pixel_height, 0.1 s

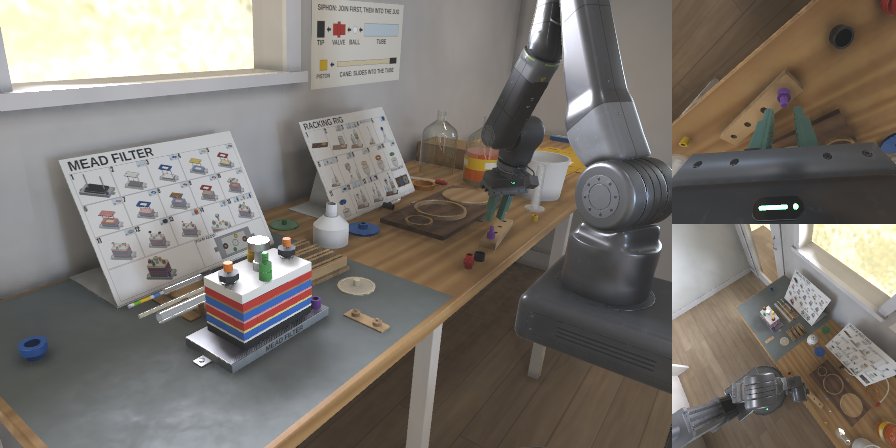R 412 439 1230, -8 97 21, -94 -1 -34, 24. Base. Camera 522, 1 36 93, 100 -3 0

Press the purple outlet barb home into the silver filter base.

R494214083500500500500 B500500500
